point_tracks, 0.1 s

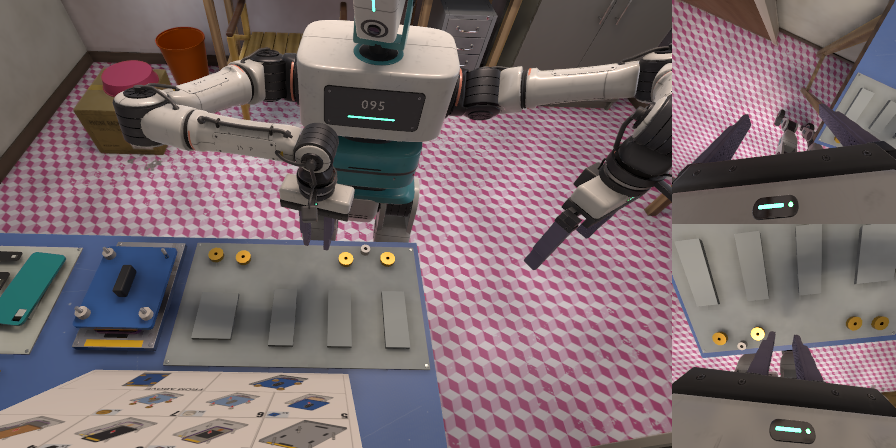R -40 36 778, -4 60 80, -97 -22 12, 33. L 400 37 646, -3 60 80, -87 38 -31, 128. Base. Camera 743, 3 -60 -80
0: (316.1, 203.6, 0.683)
1: (328.1, 242.4, 0.775)
2: (304.6, 236.8, 0.782)
10: (601.4, 200.1, 0.549)
11: (530.6, 261.0, 0.622)
12: (586.8, 227.8, 0.669)
base: (0.000, 0.000, 0.000)

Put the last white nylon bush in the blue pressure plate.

0: (342.8, 200.7, 0.701)
1: (351.9, 238.8, 0.793)
2: (328.7, 233.5, 0.800)
10: (601.6, 200.2, 0.549)
11: (530.7, 260.9, 0.622)
12: (586.9, 227.8, 0.669)
